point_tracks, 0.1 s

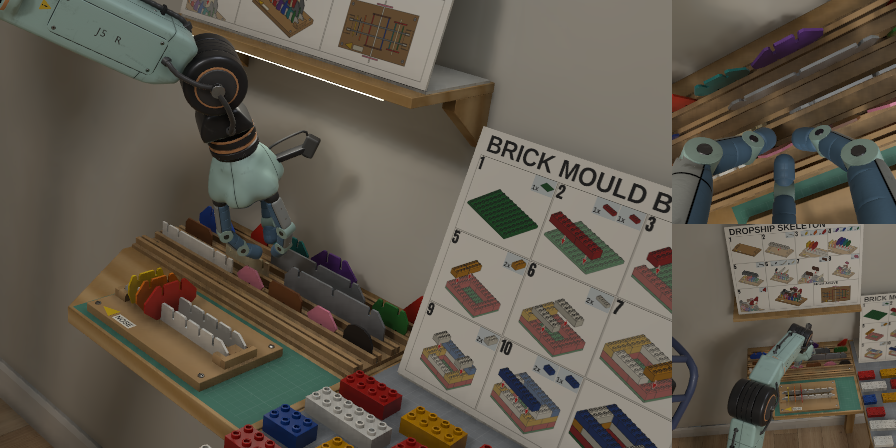R -89 25 1166, 20 77 60, -15 63 -76, 16, tips 0 -16 146, 14 8 147, -14 8 147. Base. Camera 1322, 10 -92 -39
0: (241.3, 167.3, 1.094)
1: (268.9, 233.4, 1.180)
2: (263.0, 251.6, 1.153)
3: (0.000, -0.016, 0.146)
4: (0.014, 0.008, 0.147)
5: (-0.014, 0.008, 0.147)
base: (0.000, 0.000, 0.000)

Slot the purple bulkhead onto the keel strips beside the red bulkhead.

0: (254.6, 171.3, 1.099)
1: (286.8, 232.3, 1.187)
2: (277.9, 251.7, 1.163)
4: (0.014, 0.009, 0.146)
5: (-0.014, 0.009, 0.146)
